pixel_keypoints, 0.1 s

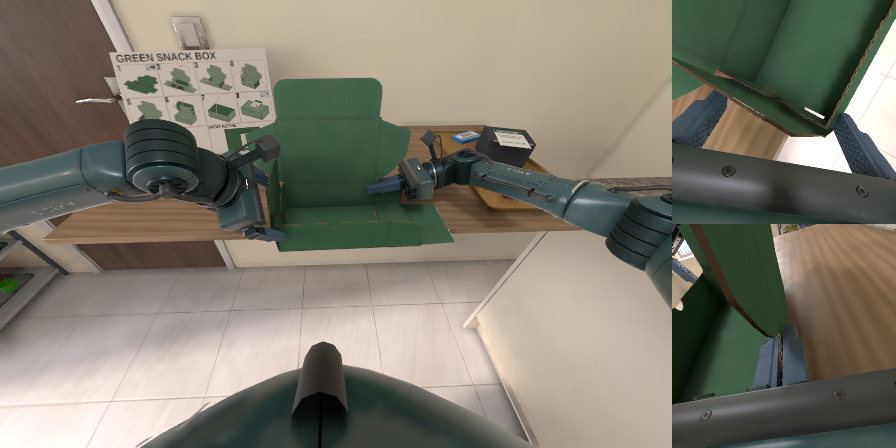R 83 -84 549, -97 20 11, -5 -66 75, 1. L -119 -29 444, 29 19 94, 28 92 -27, 102. Base. Camera 1263, 0 -73 -68

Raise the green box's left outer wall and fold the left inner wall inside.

R586430505534450513534445504 L390443503443518504429434500 B500500500
